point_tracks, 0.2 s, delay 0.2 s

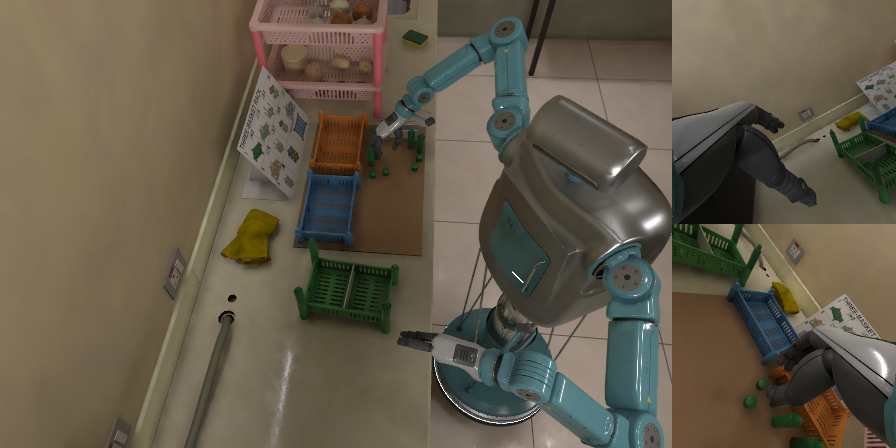R 167 -242 1706, 5 59 81, -95 28 -14, 35, tips 15 22 124, 21 72 126, 4 73 125. L 190 246 1068, -29 16 94, 92 33 23, 96, tips 16 13 123, 21 -104 125, 4 -107 125. Base. Camera 1418, -6 -58 -81
0: (387.4, 120.7, 1.609)
1: (394.4, 145.9, 1.710)
2: (378.4, 150.4, 1.702)
3: (0.015, 0.022, 0.124)
4: (0.021, 0.072, 0.126)
5: (0.004, 0.073, 0.125)
10: (459.2, 347.8, 0.955)
11: (453.5, 352.1, 1.081)
12: (403.4, 336.3, 1.054)
13: (0.016, 0.013, 0.123)
14: (0.021, -0.104, 0.125)
15: (0.004, -0.107, 0.125)
base: (0.000, 0.000, 0.000)

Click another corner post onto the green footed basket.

0: (402.1, 103.9, 1.669)
1: (408.1, 129.2, 1.770)
2: (392.7, 133.5, 1.762)
10: (459.2, 347.7, 0.955)
11: (453.5, 352.0, 1.081)
12: (403.3, 336.2, 1.054)
13: (0.016, 0.012, 0.122)
14: (0.021, -0.105, 0.124)
